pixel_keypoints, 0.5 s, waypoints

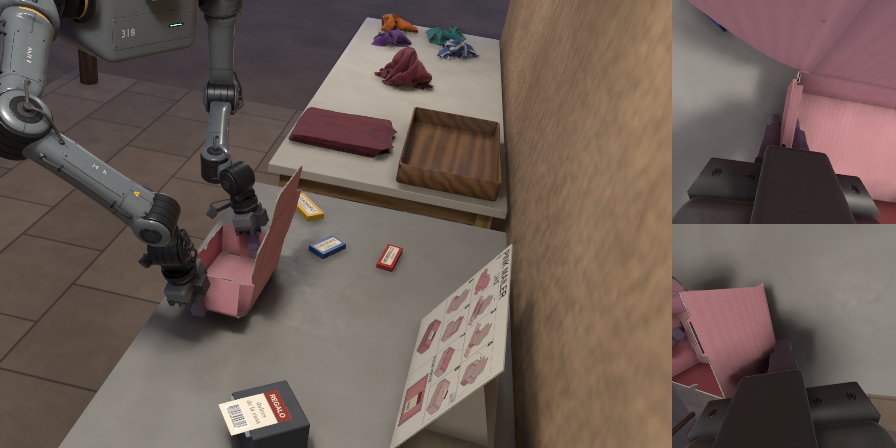R -297 184 1473, 12 67 73, -24 73 -63, 0. L -200 72 1764, 21 89 41, -22 45 -87, 14. Base. Camera 1013, 12 -85 -51

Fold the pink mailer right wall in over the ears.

R342556466361615459358625457 L410480498421544503423538496 B500500500
